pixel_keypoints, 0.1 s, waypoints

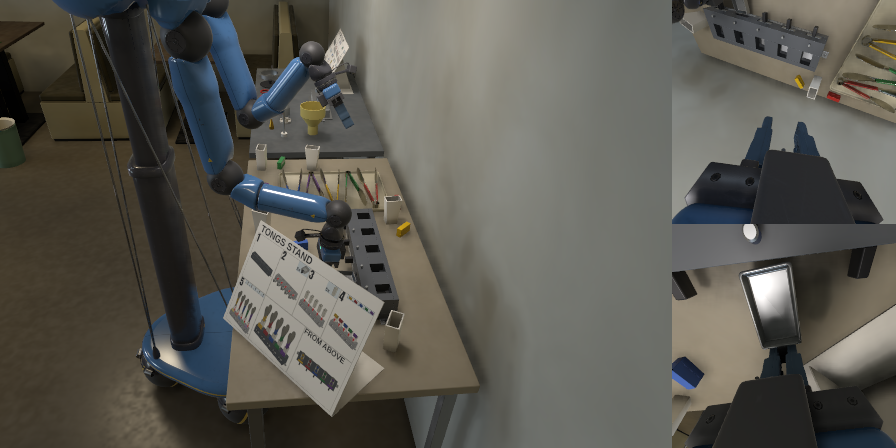R -41 153 1390, -21 81 55, 18 59 -79, 11. L 36 -313 1457, 48 82 32, -7 -32 94, 33. Base. Camera 992, 4 -81 -58

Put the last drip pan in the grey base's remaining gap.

R495527499486573495487579501 L492295500510346500511349500 B500500500
